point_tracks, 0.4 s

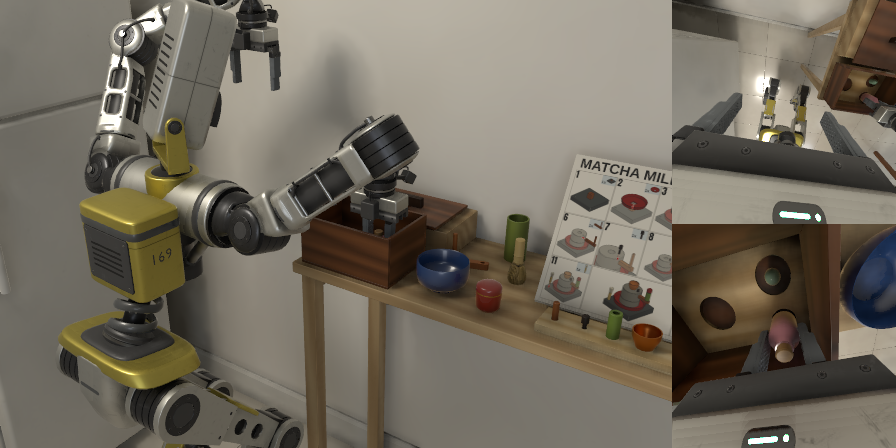R 89 46 1514, 2 91 41, 81 23 -54, 38. L -181 -323 1639, 1 91 41, 77 25 -58, 110. Base. Camera 733, -1 -91 -41
0: (378.3, 191.6, 1.464)
1: (366.1, 241.6, 1.530)
2: (389.6, 248.4, 1.498)
10: (251.7, 25.7, 1.590)
11: (275.7, 84.1, 1.602)
12: (234.8, 76.2, 1.677)
base: (0.000, 0.000, 0.000)

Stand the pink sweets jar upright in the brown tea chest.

0: (377.7, 198.7, 1.470)
1: (367.8, 248.8, 1.532)
2: (386.9, 254.4, 1.507)
10: (251.7, 25.8, 1.590)
11: (275.7, 84.2, 1.602)
12: (234.8, 76.3, 1.677)
